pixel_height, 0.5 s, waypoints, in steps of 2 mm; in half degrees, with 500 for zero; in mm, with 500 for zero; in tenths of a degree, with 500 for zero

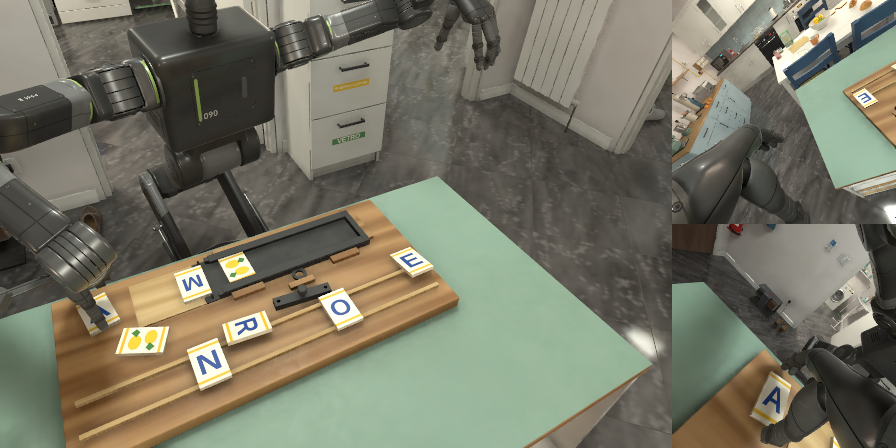R -397 635 490, 1 100 2, -63 -1 77, 84, tips 15 -3 124, 24 96 126, 6 96 125, -10 40 66, -21 39 60. L 267 381 955, 0 100 0, -62 0 78, 96, tips 15 12 123, 21 -106 124, 4 -106 125, -13 -107 122, -28 -104 102. Base. Camera 1532, 2 67 74, 100 -2 0

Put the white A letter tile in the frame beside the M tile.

R096309438501499500501t500500500i500500500m500500500r500500500l500500500 L459053576 B500500500
